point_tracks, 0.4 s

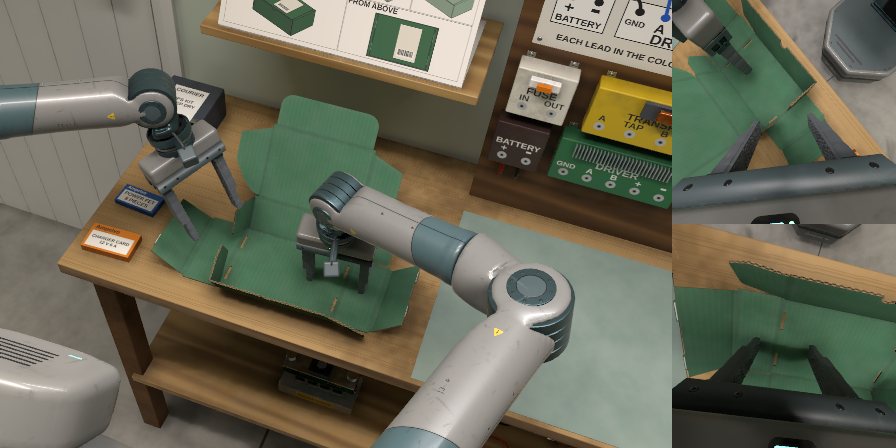R 1 99 1327, -1 52 85, -96 -23 13, 85. L -212 -14 1277, 24 67 70, -75 59 -30, 82. Base. Camera 1869, 5 -63 -78
0: (336.4, 245.3, 1.225)
1: (363.6, 285.1, 1.321)
2: (307.7, 271.0, 1.334)
10: (186.4, 164.9, 1.193)
11: (188.9, 232.6, 1.262)
12: (236.2, 198.2, 1.293)
base: (0.000, 0.000, 0.000)

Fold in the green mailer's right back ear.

0: (335.7, 248.4, 1.230)
1: (362.7, 287.7, 1.326)
2: (306.9, 273.8, 1.339)
10: (196.0, 165.2, 1.196)
11: (199.2, 240.2, 1.249)
12: (239.4, 191.9, 1.312)
